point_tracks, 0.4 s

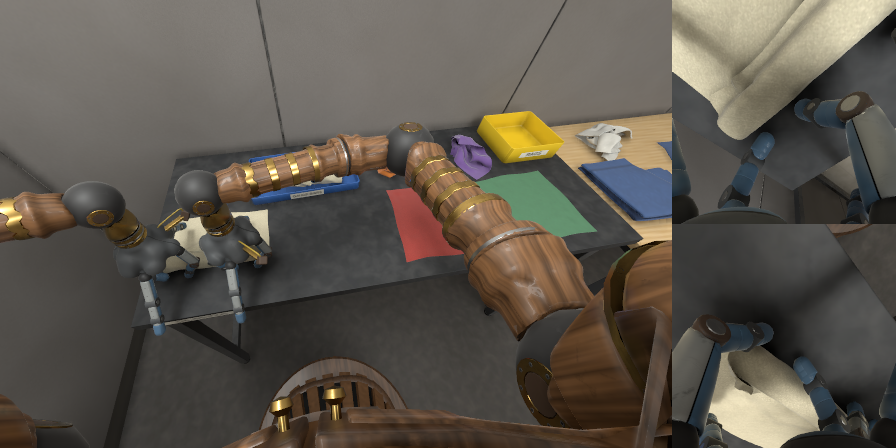R -243 109 697, 0 58 81, -99 14 -10, 40, tips 0 -30 179, 146 0 157, 0 30 179, -144 0 160. L -420 132 679, -1 59 81, 99 -13 10, 40, tips 0 30 179, 146 0 157, 0 -30 179, -143 0 160. Base. Head -10 54. Camera 653, 0 -59 -81
0: (229.7, 240.0, 0.599)
1: (255.9, 262.1, 0.700)
2: (233.1, 265.5, 0.694)
3: (0.000, -0.030, 0.179)
4: (0.146, 0.000, 0.157)
5: (0.000, 0.030, 0.179)
6: (-0.144, 0.000, 0.160)
10: (148.1, 250.7, 0.582)
11: (186.3, 271.9, 0.682)
12: (162.4, 275.3, 0.676)
13: (0.000, 0.030, 0.179)
14: (0.146, 0.000, 0.157)
15: (0.000, -0.030, 0.179)
16: (-0.143, 0.000, 0.160)
base: (0.000, 0.000, 0.000)
head: (-0.172, 0.942)

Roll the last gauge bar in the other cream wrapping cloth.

0: (230.0, 237.2, 0.603)
1: (256.0, 259.6, 0.704)
2: (233.2, 262.9, 0.698)
6: (-0.147, 0.000, 0.157)
10: (148.3, 247.7, 0.585)
11: (186.3, 269.3, 0.686)
12: (162.6, 272.6, 0.680)
13: (0.000, 0.029, 0.179)
14: (0.146, 0.000, 0.158)
16: (-0.146, 0.000, 0.157)
